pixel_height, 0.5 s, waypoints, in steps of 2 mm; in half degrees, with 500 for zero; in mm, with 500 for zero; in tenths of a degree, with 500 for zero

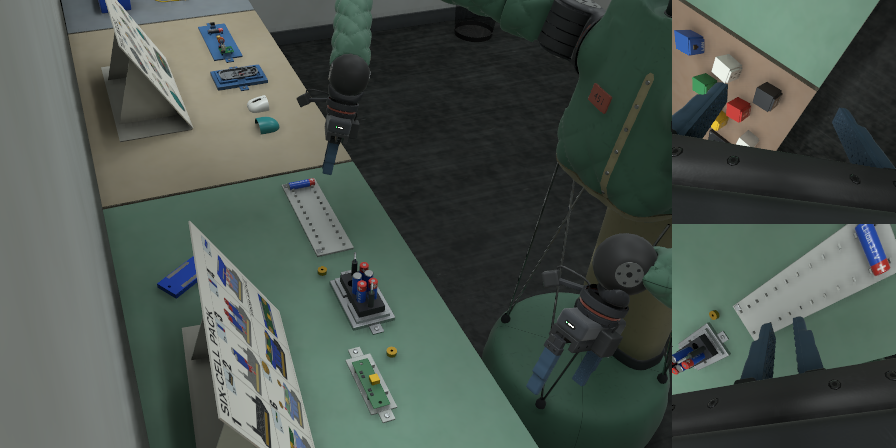R 0 975 1373, -20 93 -30, -3 30 95, 20. L 356 912 735, -33 91 -27, 77 42 47, 110. Base. Camera 1886, 1 64 77, 100 -2 0

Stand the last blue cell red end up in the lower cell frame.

R315161427524475548500 L558379487500500500500 B500500500
